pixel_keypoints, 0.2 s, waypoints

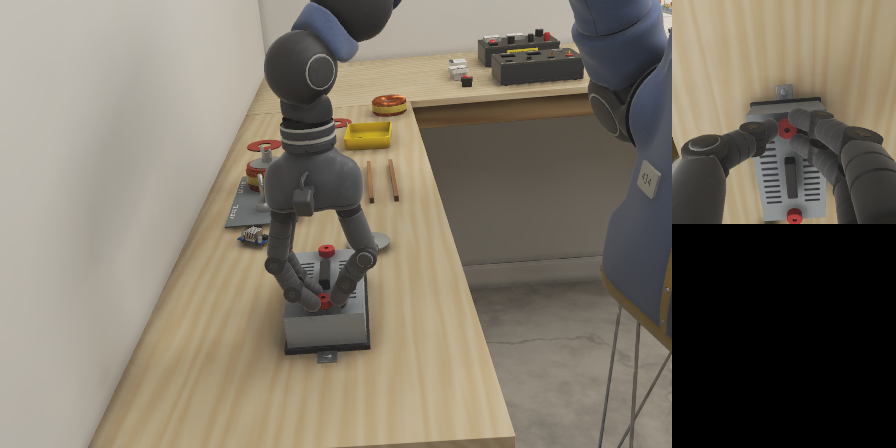R -13 78 868, 9 91 39, -98 2 18, 9, tips 0 -17 177, 15 14 178, -15 17 179. Camera 494, -9 -91 -40

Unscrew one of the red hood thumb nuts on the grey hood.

R477453500501592502472594499t500498500i500503500m500503500
